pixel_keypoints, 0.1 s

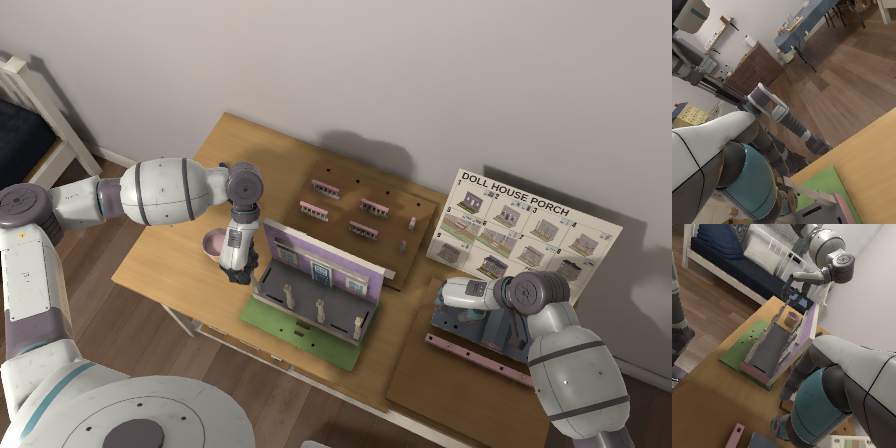R 269 200 1216, 0 45 89, -90 -38 19, 11, tips 22 36 153, 23 80 155, 9 55 93. L -214 117 1329, 21 52 83, 32 -84 44, 10, tips 22 -36 153, 24 -80 155, 9 -54 90. Base. Camera 1441, 0 -45 -89

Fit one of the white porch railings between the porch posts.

R627603500622633501611626500t500500500i500500500m500500500 L396534500415563498412574501t500500500i500500500m500500502 B500500500
